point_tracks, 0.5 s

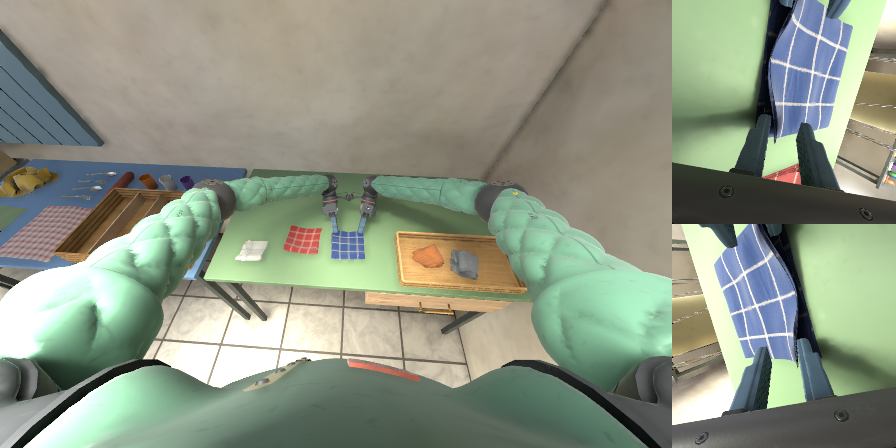R 111 27 1022, -25 96 15, 5 -14 99, 27. L -2 25 1024, 17 98 14, -4 15 -99, 27. Base. Head 0 52. Camera 1666, 0 -61 -80
0: (366.4, 203.3, 1.004)
1: (359.7, 229.8, 0.999)
2: (359.1, 228.0, 1.045)
10: (330.2, 202.6, 1.007)
11: (334.4, 229.4, 1.001)
12: (334.8, 227.6, 1.047)
base: (0.000, 0.000, 0.000)
head: (0.001, 0.908)

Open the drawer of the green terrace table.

0: (366.7, 196.4, 1.003)
1: (360.0, 222.9, 0.999)
2: (359.4, 221.2, 1.048)
10: (330.4, 195.5, 1.006)
11: (334.6, 222.5, 1.000)
12: (335.1, 220.8, 1.049)
head: (0.003, 0.908)
